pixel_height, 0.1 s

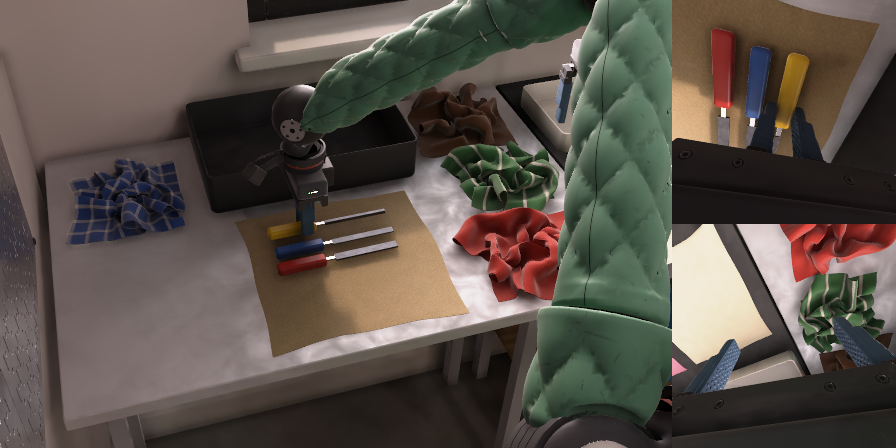R 416 757 1137, 0 100 0, -100 0 -9, 110. L -51 910 1048, 0 100 0, -30 0 96, 19. Camera 943, 0 66 75, 100 0 0

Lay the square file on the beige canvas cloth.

R597111185 L306225023500500500481
